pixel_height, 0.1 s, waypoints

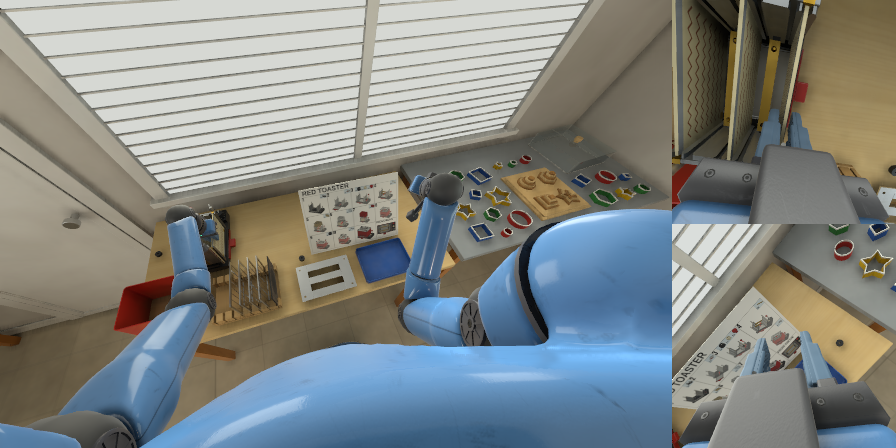R 274 544 506, 11 73 68, 92 19 -35, 40. L -494 773 461, -7 97 25, 96 0 27, 14. Base. Camera 914, 0 83 56, 100 0 0

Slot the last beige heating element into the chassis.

R418188371500499500500 L212236143502500500499 B500500500
